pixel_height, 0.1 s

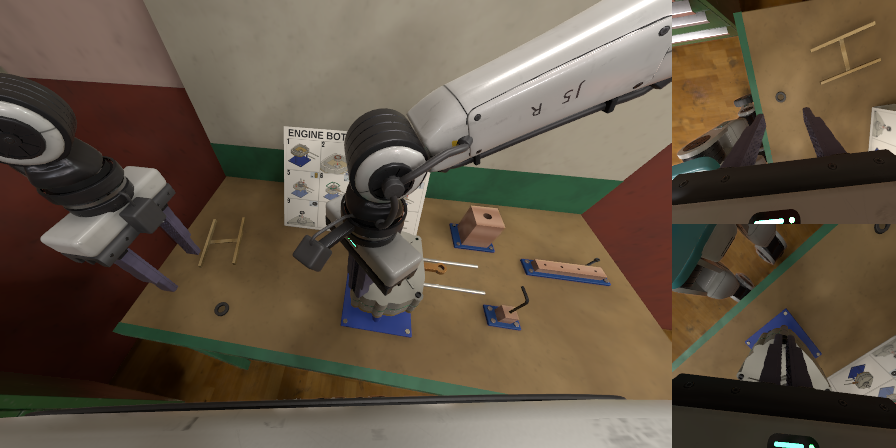R 40 371 164, 0 100 0, -56 0 83, 7. L -277 354 193, 0 100 0, 15 0 99, 62. Base. Camera 549, 0 77 63, 100 0 0

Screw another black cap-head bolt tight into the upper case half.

R358284179500522499515 L178265196 B500500500
